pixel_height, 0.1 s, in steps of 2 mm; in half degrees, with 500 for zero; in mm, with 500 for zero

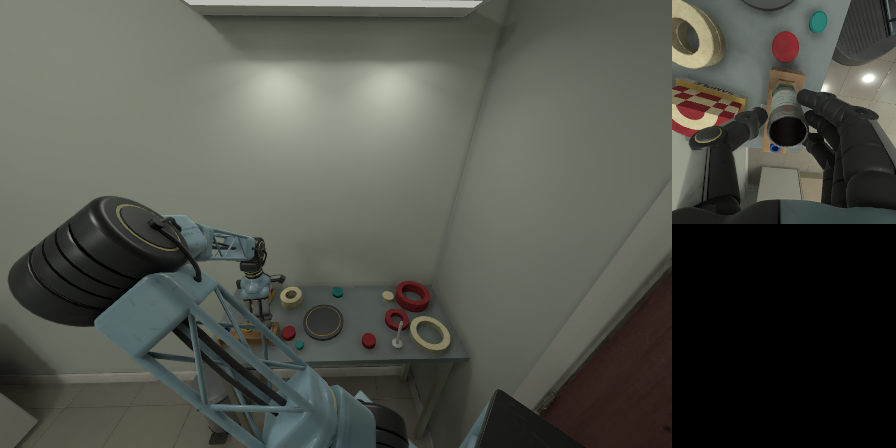R -283 699 595, 0 100 -2, 14 -2 -99, 49, tips 0 -35 176, 30 25 176, 0 38 178, -30 25 176. Camera 1722, 0 48 88, 100 0 0

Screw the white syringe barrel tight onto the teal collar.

R261309513502474500520t500488500i500518501m500510499r500517501
